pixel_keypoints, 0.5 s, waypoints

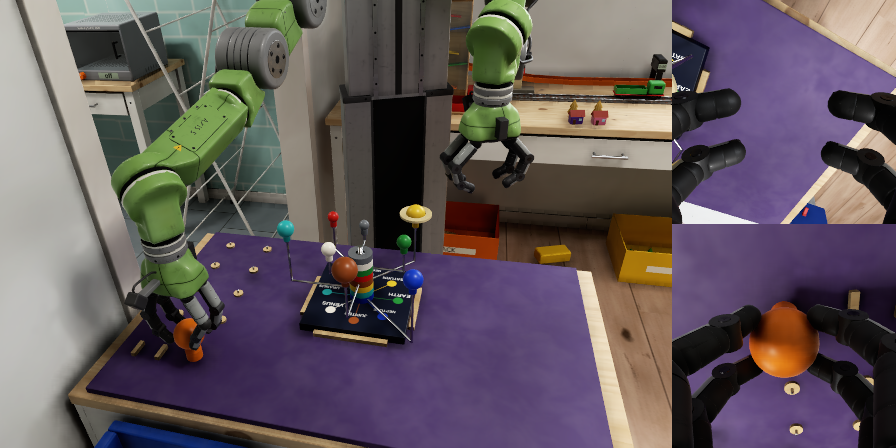R -231 167 817, 6 85 52, -94 -12 30, 28, tips 19 -21 146, 18 23 146, -18 23 146, -18 -22 146. L 255 -67 905, 6 85 52, 98 -15 13, 50, tips 19 33 132, 18 -33 132, -18 -33 132, -18 33 132. Base. Camera 1408, -6 -85 -52

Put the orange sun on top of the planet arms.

R378478480402580487382578477t499516495i500477492m500477492r500523492 L653342500666436501625445500t500500500i500500500m500499500r500501500 B500500500
